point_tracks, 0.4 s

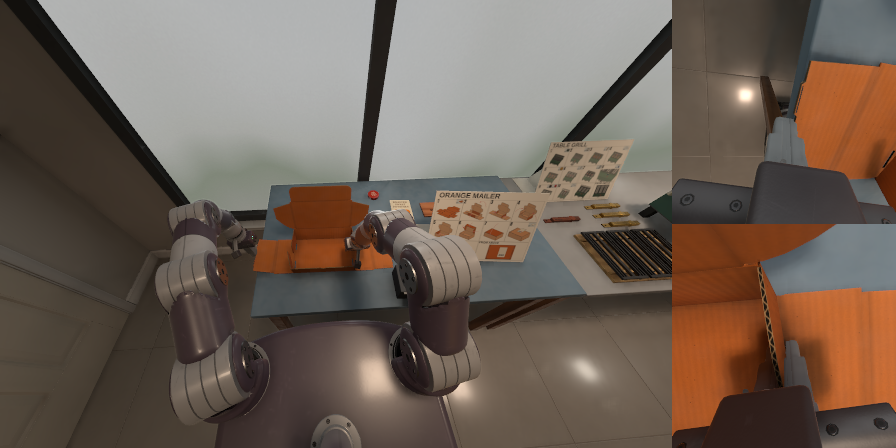R 77 101 979, -6 26 96, 99 -11 9, 6. L -348 121 951, 19 59 79, 98 -16 -12, 0. Base. Camera 859, 0 -61 -80
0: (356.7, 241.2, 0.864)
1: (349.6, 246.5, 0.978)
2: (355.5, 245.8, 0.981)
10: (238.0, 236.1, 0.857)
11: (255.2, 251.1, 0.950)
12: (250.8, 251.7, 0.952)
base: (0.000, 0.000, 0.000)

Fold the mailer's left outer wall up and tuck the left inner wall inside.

0: (356.6, 244.0, 0.875)
1: (350.4, 249.1, 0.989)
2: (354.9, 248.6, 0.991)
10: (238.0, 231.0, 0.834)
11: (260.4, 245.7, 0.920)
12: (256.4, 246.9, 0.926)
